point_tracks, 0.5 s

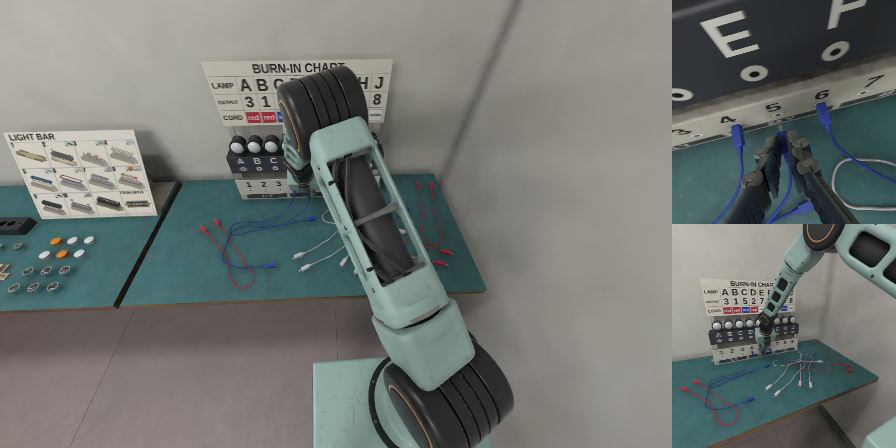R -101 -114 928, -2 18 98, 100 -4 2, 11. Camera 708, 0 -64 -77
0: (304.2, 180.8, 0.810)
1: (303.4, 192.3, 0.928)
2: (311.8, 191.9, 0.929)

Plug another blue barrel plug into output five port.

0: (304.7, 178.4, 0.818)
1: (304.3, 189.9, 0.936)
2: (311.2, 189.7, 0.936)
